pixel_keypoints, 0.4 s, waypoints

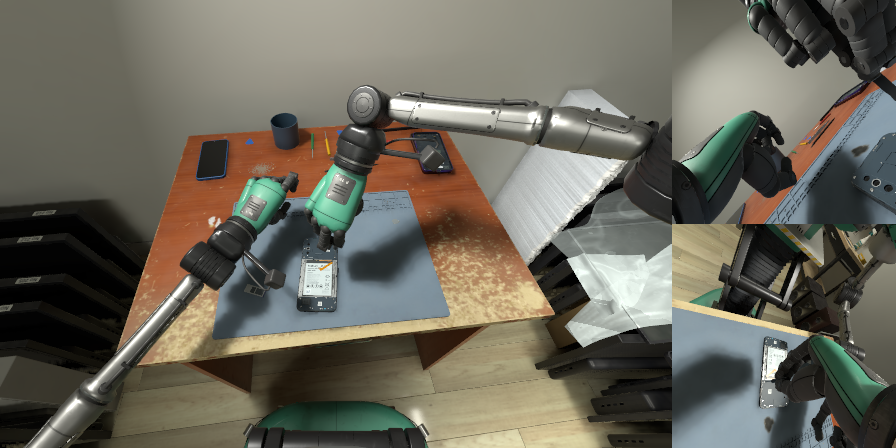R 5 26 499, -6 51 86, -46 75 -48, 0, tips 13 38 124, 21 48 122, 4 54 123, -9 33 67, -19 34 62. L -94 -58 587, 26 -20 94, -38 88 29, 10, tips 17 -29 107, 18 -65 108, 6 -43 74, -10 -40 66, -21 -40 60. Base. Head 0 44. Camera 1258, 0 -60 -80

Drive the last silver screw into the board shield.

R508461499505512502498528497t498508497i500499500m501495497r500500500l501500500 L426468500453465498457449502t500500500i500501500m500500500r500500499l500500500 B500500500 E500500
